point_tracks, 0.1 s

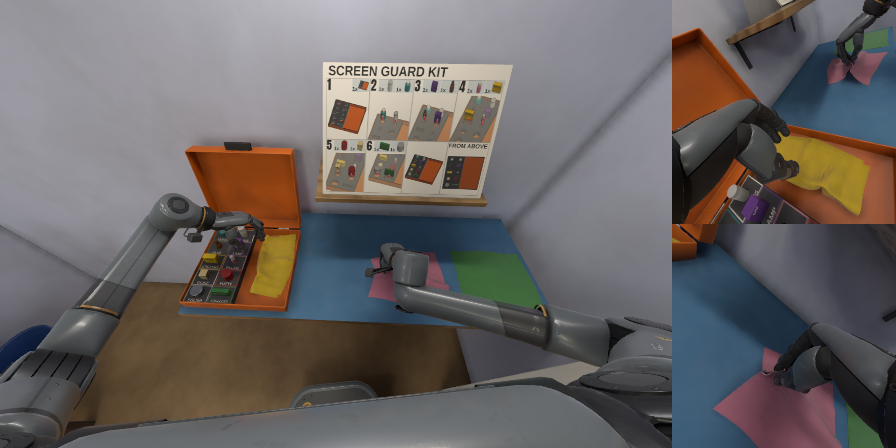R 157 139 718, 2 64 77, 3 -77 64, 0, tips 16 37 125, 24 52 125, 6 51 126, -13 48 121. L -259 55 690, 23 72 65, -72 58 -39, 40, tips 16 -18 124, 26 -75 124, 6 -75 125, -15 -75 121. Base. Head -5 50. Camera 718, 0 -64 -77
0: (390.4, 245.0, 0.626)
1: (384.2, 269.0, 0.712)
2: (383.5, 263.5, 0.725)
3: (0.016, 0.037, 0.125)
4: (0.024, 0.052, 0.125)
5: (0.006, 0.051, 0.126)
6: (-0.013, 0.048, 0.121)
10: (230.1, 211.6, 0.611)
11: (242.5, 247.1, 0.678)
12: (259.3, 235.1, 0.702)
13: (0.016, -0.018, 0.124)
14: (0.026, -0.075, 0.124)
15: (0.006, -0.075, 0.125)
16: (-0.015, -0.075, 0.121)
base: (0.000, 0.000, 0.000)
head: (-0.087, 0.874)

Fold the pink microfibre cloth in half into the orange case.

0: (389.6, 242.5, 0.614)
1: (382.8, 267.3, 0.699)
2: (382.0, 261.7, 0.712)
3: (0.018, 0.051, 0.120)
4: (0.023, 0.045, 0.123)
5: (0.006, 0.045, 0.124)
10: (231.2, 211.9, 0.612)
11: (245.2, 248.8, 0.671)
12: (261.5, 236.1, 0.697)
13: (0.017, -0.018, 0.124)
head: (-0.085, 0.873)
